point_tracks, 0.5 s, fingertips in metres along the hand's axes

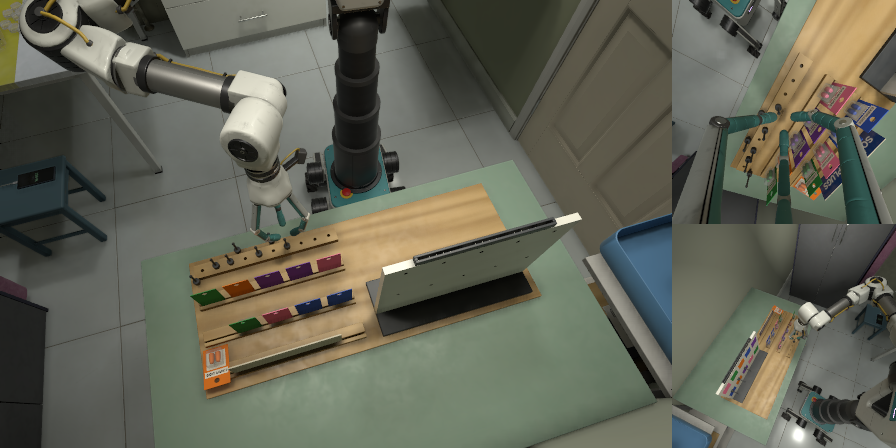R -111 13 858, 6 52 85, 27 81 -52, 25, tips 0 -19 200, 16 9 200, -16 9 200. Base. Camera 889, -4 -44 -90
0: (272.1, 196.9, 0.756)
1: (281.0, 220.6, 0.869)
2: (285.2, 237.7, 0.846)
3 thumb: (0.000, -0.019, 0.200)
4 index: (0.016, 0.009, 0.200)
5 middle: (-0.016, 0.009, 0.200)
base: (0.000, 0.000, 0.000)

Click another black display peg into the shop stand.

0: (272.5, 207.5, 0.775)
1: (279.8, 224.8, 0.892)
2: (284.2, 242.4, 0.872)
